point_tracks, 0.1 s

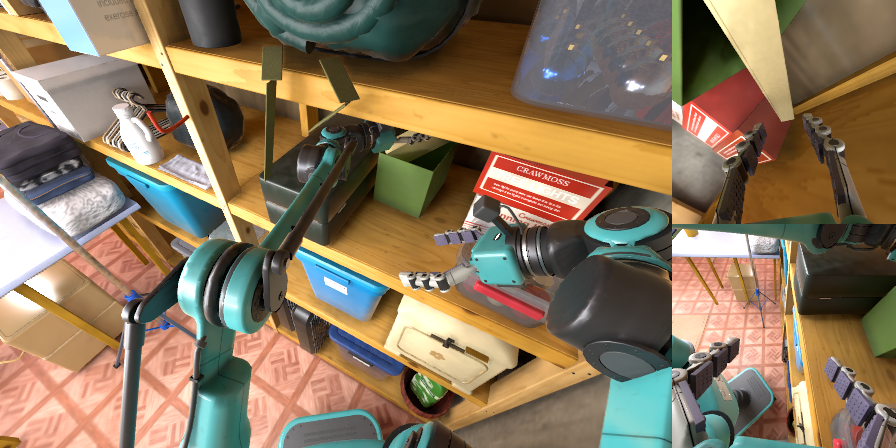R 151 60 477, -60 15 79, 66 -46 59, 116. L 233 -267 697, 93 -29 23, -33 -93 17, 56. Camera 619, 0 -69 -73
0: (490.8, 252.9, 0.382)
1: (400.0, 279.3, 0.436)
2: (436.1, 237.9, 0.517)
10: (383.6, 130.4, 0.669)
11: (418.7, 108.2, 0.703)
12: (430.1, 133.4, 0.690)

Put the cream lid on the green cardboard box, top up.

0: (490.7, 252.8, 0.383)
1: (399.9, 279.2, 0.437)
2: (436.1, 237.8, 0.517)
10: (384.2, 130.5, 0.672)
11: (419.1, 108.4, 0.706)
12: (430.5, 133.5, 0.693)
